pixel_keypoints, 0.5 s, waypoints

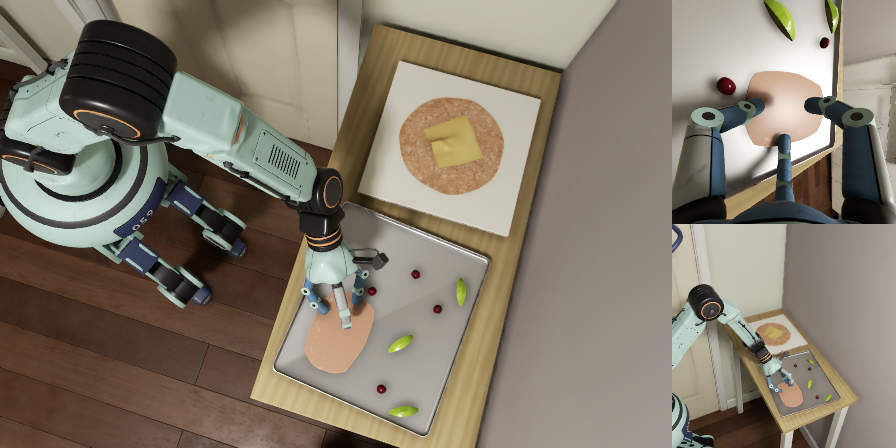R 11 153 1001, 19 83 53, -74 47 -47, 53, tips 0 -34 146, 30 17 146, -30 18 146. Base. Camera 1036, 0 -25 -97

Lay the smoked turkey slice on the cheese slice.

R492546503517611501491639506t500505500i496498500m503497501
